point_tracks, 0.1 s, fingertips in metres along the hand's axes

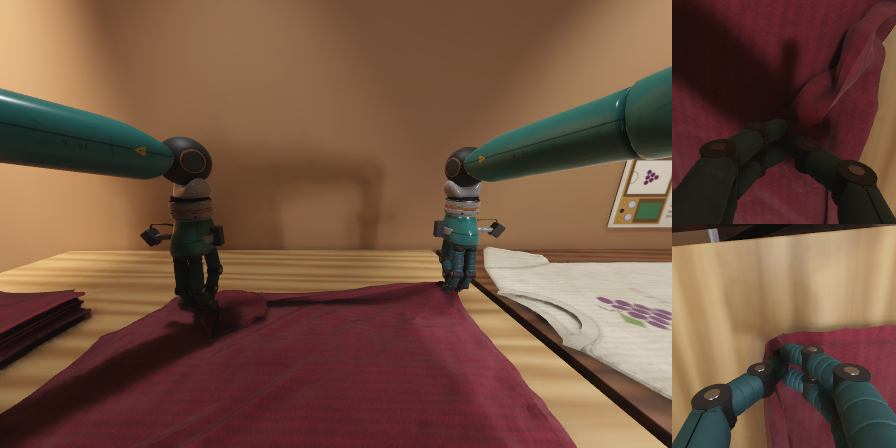R 241 123 469, 0 97 24, -2 24 -97, 0, tips 0 -6 146, 12 5 148, -12 5 147. L -230 133 397, 0 97 24, 0 -24 97, 0, tips 0 7 146, 12 -5 148, -12 -4 147. Base. Head 0 14. Camera 287, 0 -97 -24
0: (457.5, 226.3, 0.441)
1: (448.0, 279.4, 0.479)
2: (452.5, 284.1, 0.460)
3 thumb: (0.000, -0.006, 0.146)
4 index: (0.012, 0.005, 0.148)
5 middle: (-0.012, 0.005, 0.147)
10: (195.4, 232.8, 0.369)
11: (208.7, 294.7, 0.407)
12: (202.3, 301.0, 0.388)
13 thumb: (0.000, 0.007, 0.146)
14 index: (0.012, -0.005, 0.148)
15 middle: (-0.012, -0.004, 0.147)
base: (0.000, 0.000, 0.000)
head: (0.001, 0.244)

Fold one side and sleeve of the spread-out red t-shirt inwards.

0: (458.1, 226.1, 0.439)
1: (448.3, 279.3, 0.477)
2: (453.0, 284.1, 0.458)
3 thumb: (0.000, 0.023, 0.128)
4 index: (0.012, -0.019, 0.134)
5 middle: (-0.012, -0.018, 0.135)
10: (194.1, 232.3, 0.366)
11: (207.7, 294.5, 0.405)
12: (201.2, 300.9, 0.385)
13 thumb: (0.000, -0.023, 0.128)
14 index: (0.012, 0.020, 0.134)
15 middle: (-0.012, 0.016, 0.136)
head: (0.001, 0.241)
